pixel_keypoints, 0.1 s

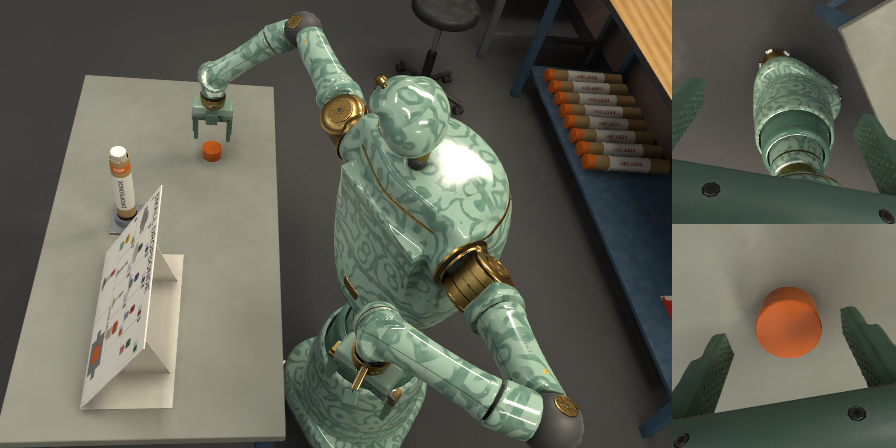R -359 -257 1920, -16 64 75, 99 8 14, 80. L 39 299 1185, -14 64 75, -78 -55 32, 110. Base. Camera 1409, 15 -64 -76

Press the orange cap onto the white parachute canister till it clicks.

R377323501 L533699500 B500500500
